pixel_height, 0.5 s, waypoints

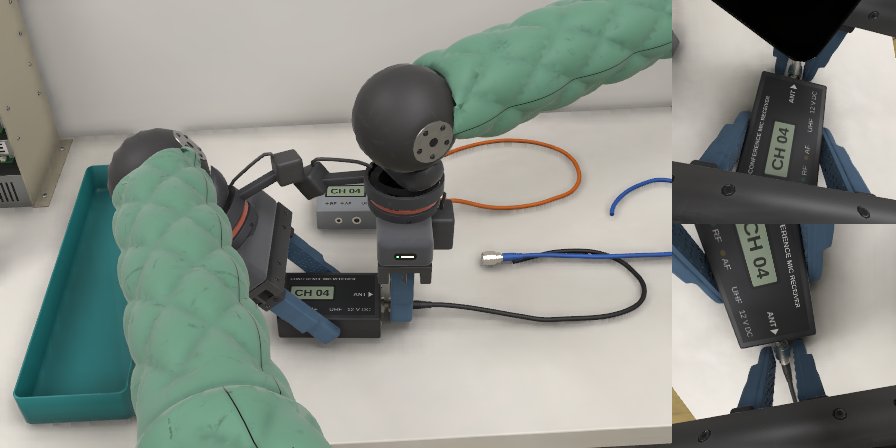R 45 575 558, 0 100 -2, 3 2 100, 19. L -29 579 560, 67 74 -2, -3 0 -100, 65. Camera 598, -2 65 76, 100 3 0

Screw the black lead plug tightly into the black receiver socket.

R400301024576500498481 L326300019500500500491
